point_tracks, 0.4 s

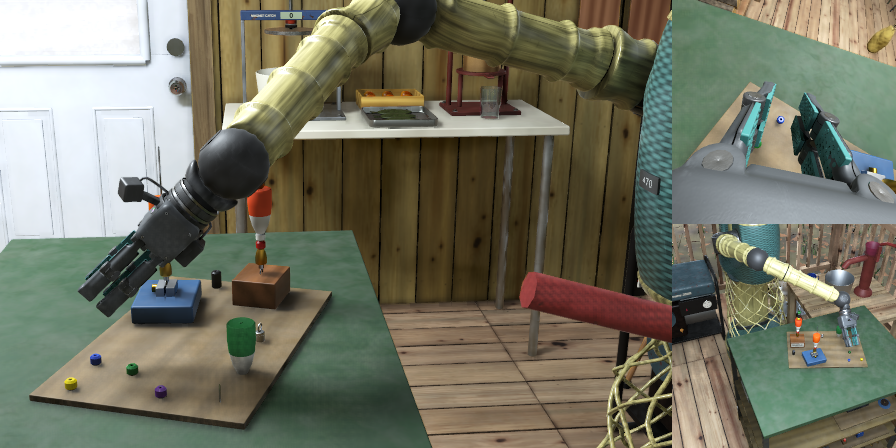R -291 81 1101, -72 67 17, -6 -31 95, 31. Camera 531, 0 -95 -30
0: (170.7, 223.3, 1.080)
1: (101.4, 294.4, 1.076)
2: (109.2, 279.1, 1.125)

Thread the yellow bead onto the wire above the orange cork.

0: (139.5, 271.5, 1.063)
1: (67.9, 346.5, 1.043)
2: (69.6, 329.7, 1.089)
